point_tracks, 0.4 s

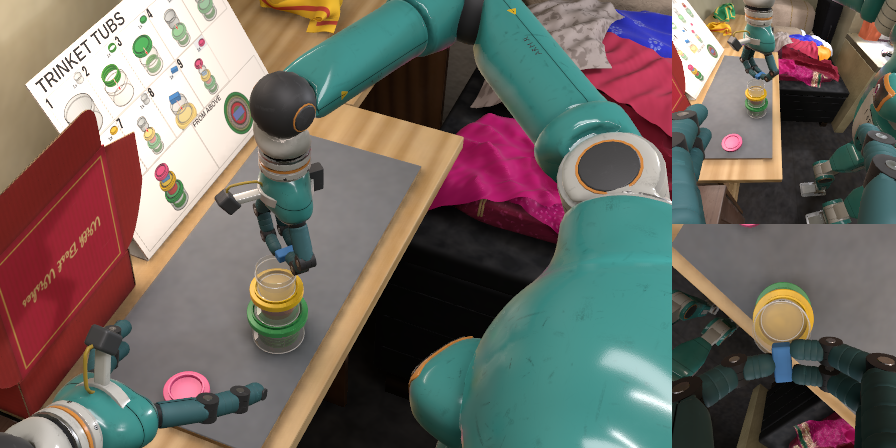R -60 40 1250, -1 72 69, -43 -63 65, 10, tips 0 -15 129, 12 12 130, -12 13 130. L -142 132 930, 44 -24 86, 88 28 -38, 126, tips 0 75 145, 12 -74 147, -12 -74 147. Base. Camera 1048, 1 -72 -70
0: (284.5, 183.0, 1.167)
1: (291.7, 263.7, 1.240)
2: (281.9, 247.8, 1.260)
3: (0.000, -0.015, 0.129)
4: (0.012, 0.012, 0.130)
5: (-0.012, 0.013, 0.130)
10: (96.4, 418.7, 0.827)
11: (248.3, 393.3, 0.903)
12: (117.4, 340.5, 0.958)
13: (0.000, 0.075, 0.145)
14: (0.012, -0.074, 0.147)
15: (-0.012, -0.074, 0.147)
base: (0.000, 0.000, 0.000)

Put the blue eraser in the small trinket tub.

0: (269.8, 192.5, 1.167)
1: (276.2, 269.8, 1.244)
2: (269.9, 259.2, 1.257)
3: (0.000, -0.011, 0.127)
4: (0.012, 0.008, 0.128)
5: (-0.012, 0.009, 0.129)
10: (95.7, 419.4, 0.827)
11: (247.6, 393.9, 0.903)
12: (116.8, 341.0, 0.958)
